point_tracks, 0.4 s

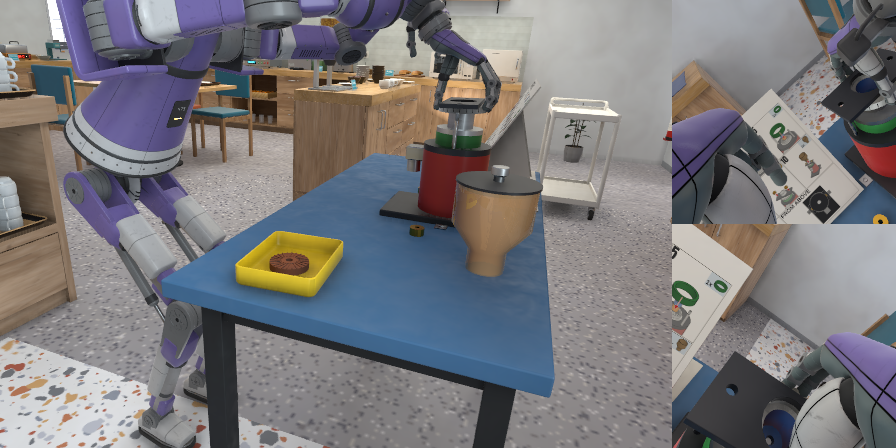R 249 -236 927, 0 95 32, 92 13 -36, 82, tips 15 -1 125, 21 95 126, 4 96 125, -13 93 122. L 209 -401 1099, -4 94 35, -83 -23 51, 28, tips 16 -17 124, 15 -77 125, 6 -44 74, -10 -40 66. Base. Camera 1057, 4 -94 -34
0: (467.6, 37.1, 0.888)
1: (435.7, 101.8, 0.945)
2: (489.0, 103.5, 0.908)
3: (0.015, -0.001, 0.125)
4: (0.021, 0.095, 0.126)
5: (0.004, 0.096, 0.125)
6: (-0.013, 0.093, 0.122)
10: (430.5, -6.0, 1.057)
11: (415.2, 50.5, 1.111)
12: (434.4, 51.4, 1.087)
13: (0.016, -0.017, 0.124)
14: (0.015, -0.077, 0.125)
15: (0.006, -0.044, 0.074)
16: (-0.010, -0.040, 0.066)
base: (0.000, 0.000, 0.000)

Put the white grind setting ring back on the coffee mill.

0: (467.1, 41.5, 0.891)
1: (438.5, 105.7, 0.945)
2: (483.7, 107.7, 0.914)
3: (0.015, 0.015, 0.127)
4: (0.020, 0.084, 0.127)
5: (0.005, 0.090, 0.125)
6: (-0.013, 0.094, 0.122)
10: (430.5, -6.2, 1.057)
11: (415.3, 50.4, 1.111)
12: (434.4, 51.2, 1.087)
15: (0.007, -0.044, 0.075)
16: (-0.010, -0.040, 0.065)
